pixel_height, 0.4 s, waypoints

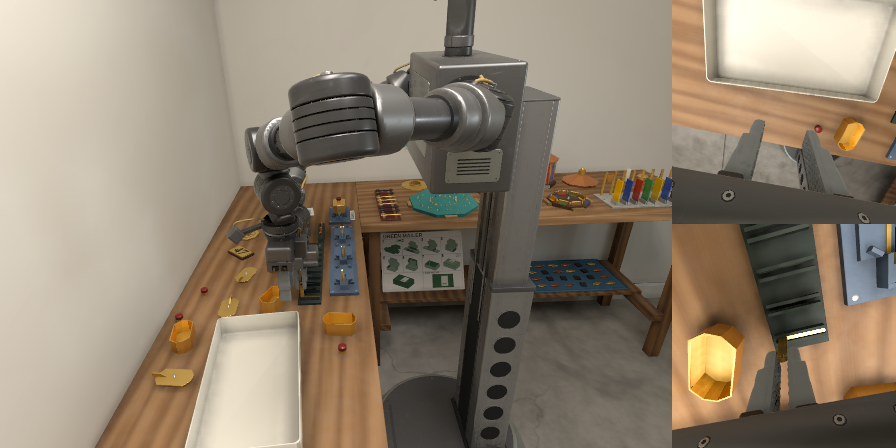R -133 697 1045, 0 100 0, 100 0 0, 9. L -118 478 705, -1 100 0, 1 0 100, 40. Base. Camera 762, -2 43 90, 100 4 0

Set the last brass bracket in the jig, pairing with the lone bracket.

R300275093500499500491 L286287284
